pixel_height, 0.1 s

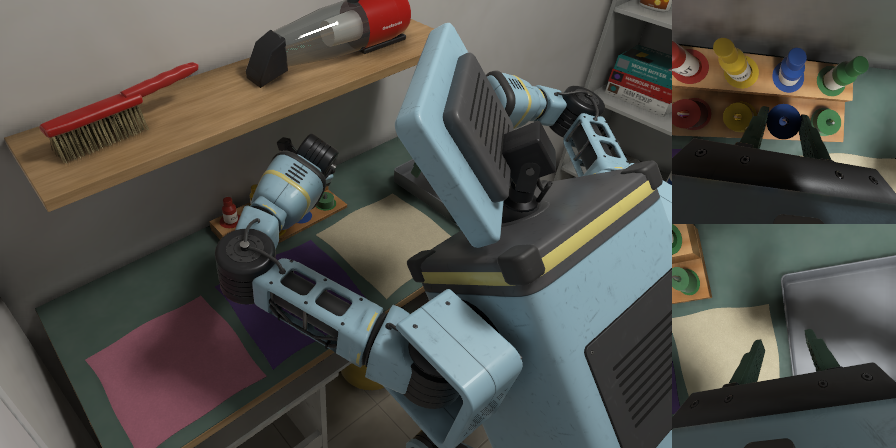R 209 767 1061, -22 95 23, 72 0 69, 57. L -97 809 992, -25 87 42, 86 0 51, 42. Base. Camera 881, 0 67 74, 100 1 0

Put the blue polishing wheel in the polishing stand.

R424165114 L299197068500500500496 B500500500
